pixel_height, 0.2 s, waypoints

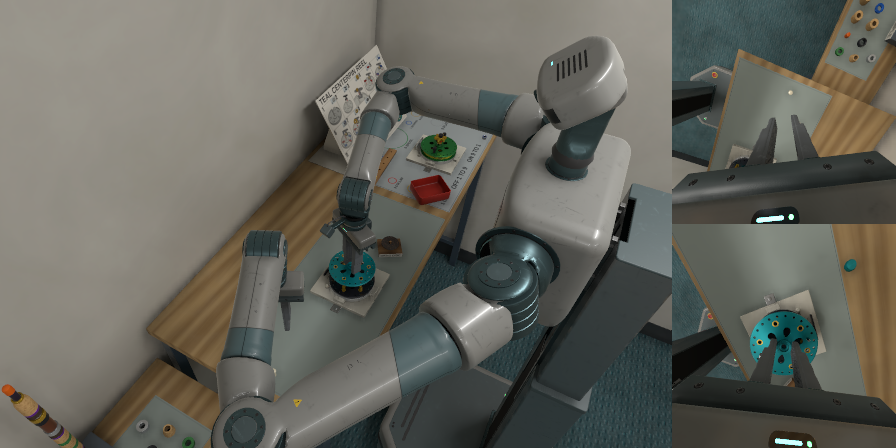R 39 1044 817, -1 100 0, -53 0 85, 27. L -134 958 583, 0 100 0, -100 0 -2, 27. Base. Camera 1139, 0 73 68, 100 1 0

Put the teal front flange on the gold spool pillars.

R351265091500500500473 L278323181 B500500500
